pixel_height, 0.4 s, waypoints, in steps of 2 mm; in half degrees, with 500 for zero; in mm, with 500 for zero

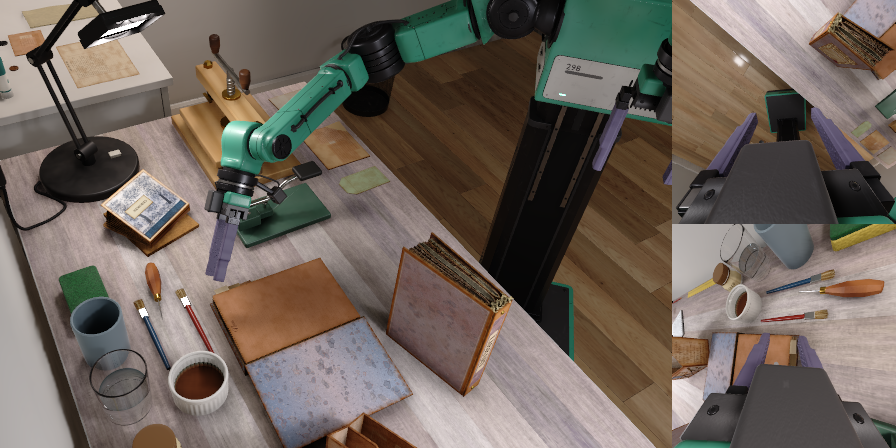R -154 836 721, -19 71 -68, -40 58 71, 41. L 430 517 658, 0 100 0, -97 0 25, 80. Camera 1657, 4 70 71, 100 -6 0

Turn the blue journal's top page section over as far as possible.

R217276403500500500500 L634166570500500500500
